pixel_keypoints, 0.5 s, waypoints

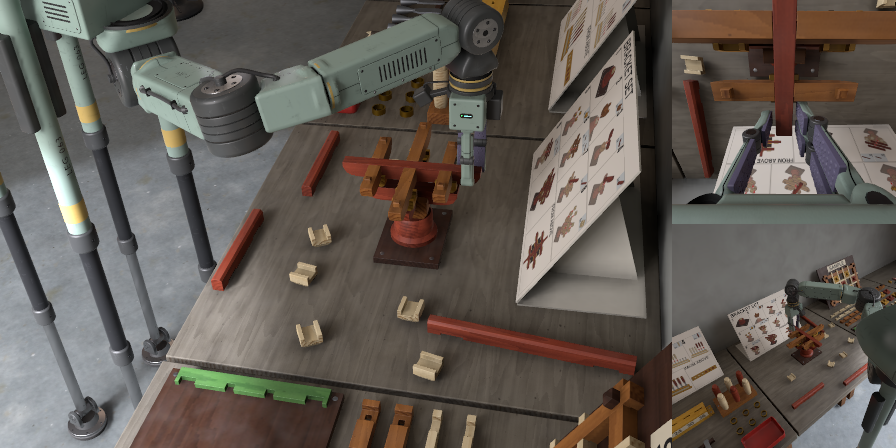R 212 -89 1367, 8 79 61, 26 -61 75, 30. Base. Camera 939, -8 -79 -61

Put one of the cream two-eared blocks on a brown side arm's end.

R609289489603406486617373493
